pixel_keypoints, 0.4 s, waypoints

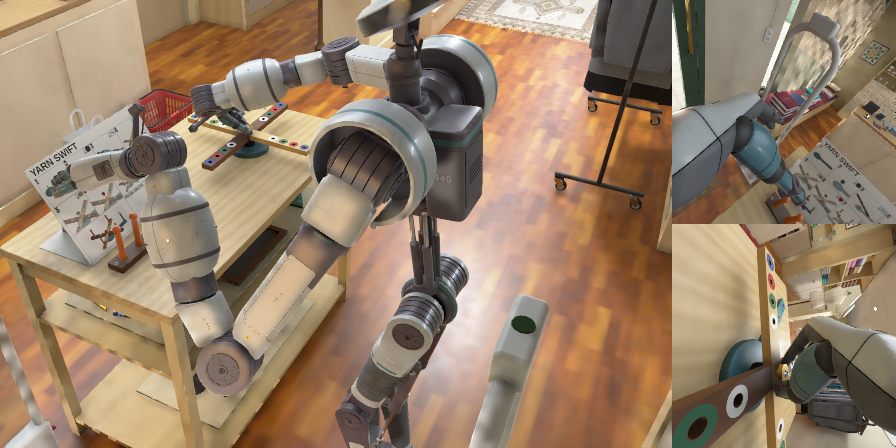R -306 -330 2238, 62 47 62, -26 -63 73, 16, tips 20 32 153, 23 82 155, 9 56 78. L -543 -112 1456, -40 1 91, 84 -39 37, 119, tips 21 14 152, 30 -130 154, 6 -130 154. Base. Camera 1182, 1 -80 -61

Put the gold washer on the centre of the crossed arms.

R384323500411359499409349502t500499500i500501500m500500500 L259416500t500500500i500500500m500500500
